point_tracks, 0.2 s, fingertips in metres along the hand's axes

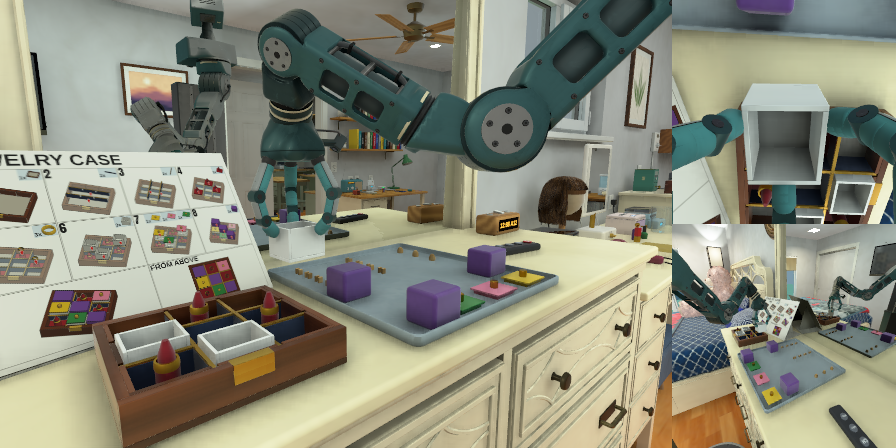R -61 0 564, 2 99 16, 19 15 -97, 60, tips 0 -38 152, 34 20 152, -32 19 152. Base. Camera 238, -2 -99 -15
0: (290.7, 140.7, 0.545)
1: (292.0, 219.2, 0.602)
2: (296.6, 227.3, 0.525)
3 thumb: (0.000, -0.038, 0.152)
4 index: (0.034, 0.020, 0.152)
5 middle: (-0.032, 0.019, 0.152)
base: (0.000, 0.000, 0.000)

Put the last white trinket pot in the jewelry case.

0: (256.7, 146.0, 0.525)
1: (261.5, 227.4, 0.576)
2: (259.9, 235.2, 0.513)
3 thumb: (0.000, -0.030, 0.151)
4 index: (0.026, 0.013, 0.150)
5 middle: (-0.026, 0.015, 0.151)
